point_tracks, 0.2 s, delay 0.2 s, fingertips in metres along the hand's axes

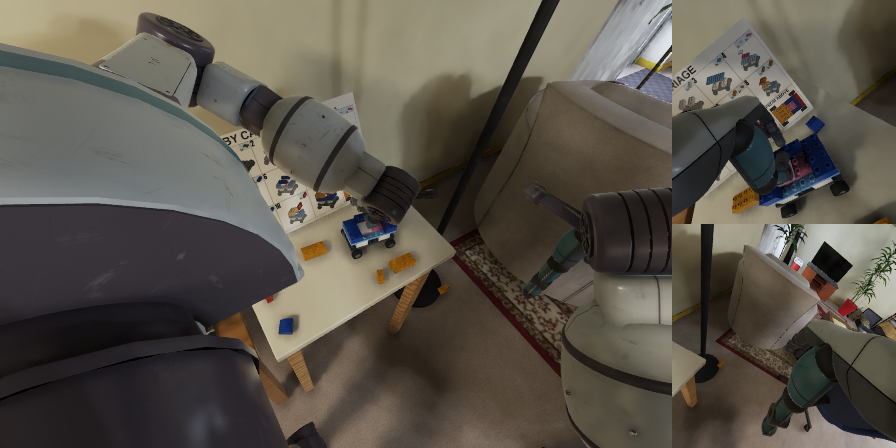R 382 76 514, 0 60 80, 85 -42 31, 119, tips 21 -14 152, 30 130 154, 6 130 155. L 75 -22 799, -2 57 82, 36 77 -52, 2, tips 24 -42 133, 27 -72 135, 9 -55 78. Base. Head 58 53. Camera 1457, 0 -60 -80
0: (610.8, 226.3, 0.418)
1: (532.8, 287.6, 0.493)
2: (583.5, 249.6, 0.536)
3 thumb: (0.021, -0.014, 0.152)
4 index: (0.030, 0.130, 0.154)
5 middle: (0.006, 0.130, 0.155)
10: (368.1, 184.2, 0.700)
11: (365.0, 217.8, 0.793)
12: (361.6, 211.6, 0.805)
13 thumb: (0.024, -0.042, 0.133)
14 index: (0.027, -0.072, 0.135)
15 middle: (0.009, -0.055, 0.078)
base: (0.000, 0.000, 0.000)
head: (1.021, 0.930)

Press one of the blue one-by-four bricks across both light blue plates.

10: (367.0, 184.9, 0.701)
11: (364.6, 218.0, 0.795)
12: (361.5, 212.2, 0.806)
13 thumb: (0.025, -0.049, 0.130)
14 index: (0.028, -0.066, 0.132)
